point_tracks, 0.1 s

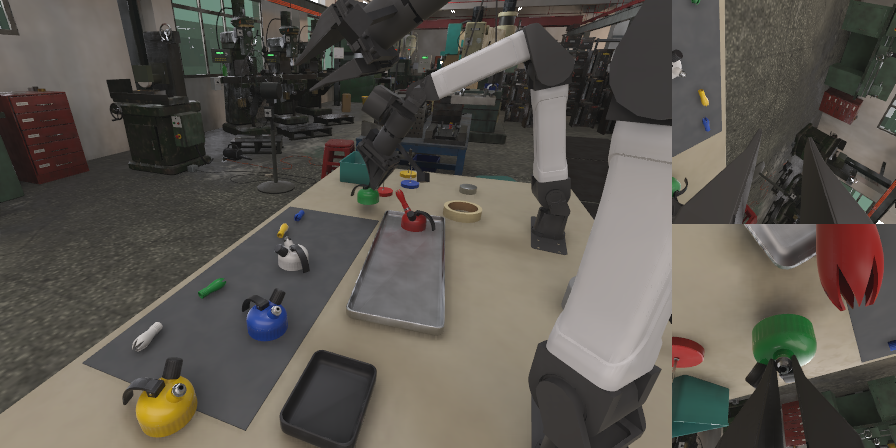R 107 -102 902, -44 63 64, -59 33 -73, 14. L -35 -204 460, -73 32 60, -50 -85 -15, 36. Camera 363, 1 -90 -43
0: (401.0, 149.4, 0.825)
1: (378.7, 182.8, 0.914)
2: (372.2, 186.1, 0.889)
10: (381.6, 9.3, 0.388)
11: (298.4, 52.5, 0.456)
12: (319.7, 90.6, 0.464)

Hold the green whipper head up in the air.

0: (394.6, 147.2, 0.795)
1: (374.7, 181.2, 0.888)
2: (368.3, 183.0, 0.874)
10: (381.5, 9.4, 0.388)
11: (298.4, 52.6, 0.456)
12: (319.7, 90.7, 0.464)
